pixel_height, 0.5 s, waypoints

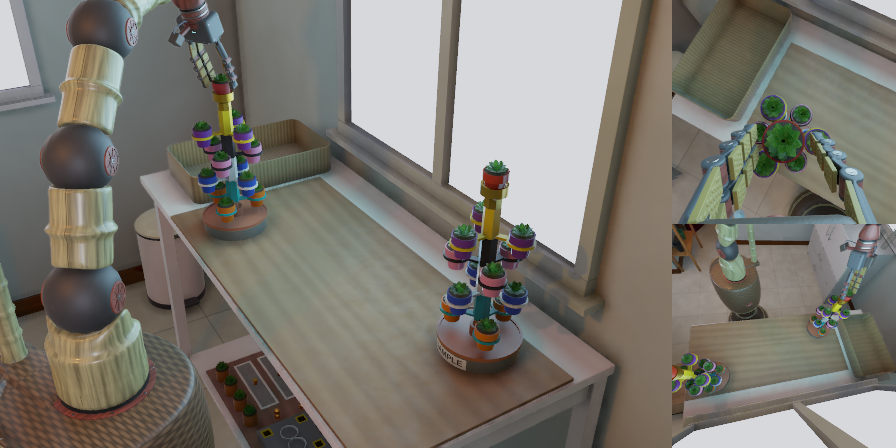R -294 564 1688, 17 94 29, 86 0 -51, 62. Base. Camera 992, -1 50 87, 100 2 0

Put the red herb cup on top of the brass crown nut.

R211057488497500501500 B500500500
